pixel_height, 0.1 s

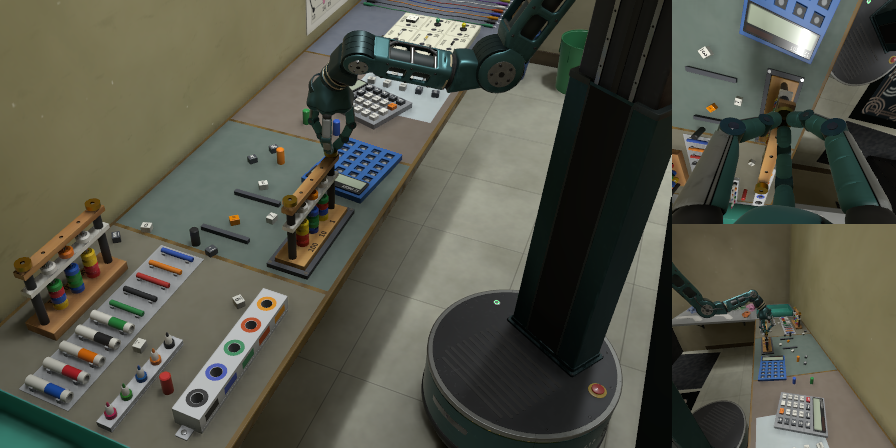R -9 817 1264, 0 100 -1, 77 0 -64, 8, tips 0 -12 152, 11 6 152, -11 6 152. Base. Camera 1008, 0 63 77, 100 0 0

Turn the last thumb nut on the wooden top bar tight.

R330145186500558499501t500499500i501500501m499500501
